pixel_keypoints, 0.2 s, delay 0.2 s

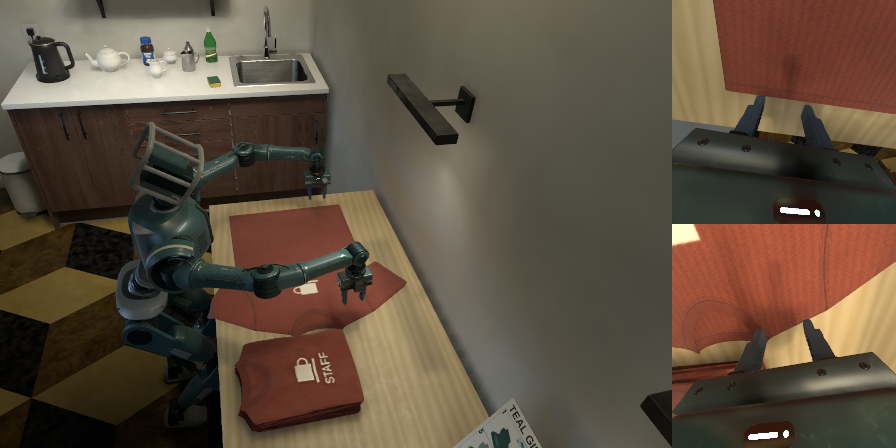R 59 256 1665, -4 78 63, 95 -17 27, 52. L -83 -124 2132, -3 77 64, -99 8 -14, 52. Base. Camera 1318, 5 -78 -62

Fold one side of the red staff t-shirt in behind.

R520579507507618508528614506 L480428506472462504488460506 B500500500
